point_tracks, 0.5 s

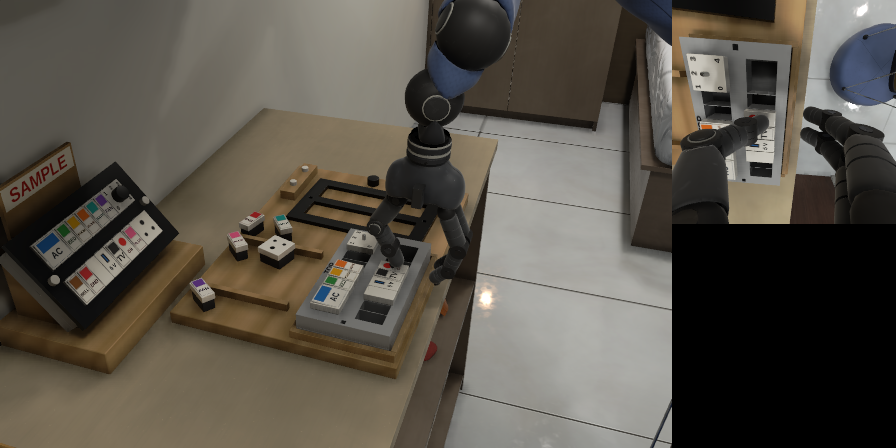R 122 56 1039, -2 84 55, 94 20 -27, 43, tips 0 -31 174, 15 35 178, -15 34 178. Base. Camera 697, -1 -84 -54
0: (423.1, 191.5, 0.973)
1: (395.5, 255.5, 1.047)
2: (436.2, 264.6, 1.030)
3: (0.000, -0.031, 0.174)
4: (0.015, 0.035, 0.178)
5: (-0.015, 0.034, 0.178)
base: (0.000, 0.000, 0.000)

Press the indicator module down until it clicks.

0: (421.9, 189.8, 0.972)
1: (393.5, 254.5, 1.047)
2: (442.2, 263.5, 1.026)
3: (0.000, -0.043, 0.179)
